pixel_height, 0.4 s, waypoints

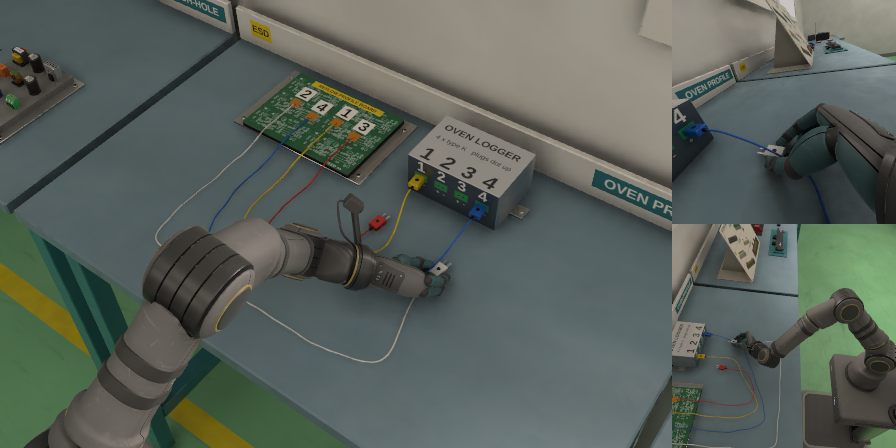R 95 955 752, 59 57 57, 70 0 -72, 8, tips 14 24 104, 13 54 106, 5 37 62. Base. Camera 965, -4 75 66, 100 5 0

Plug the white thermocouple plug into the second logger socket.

R429275011500500500492t500511497i501486496m500500500 B500500500
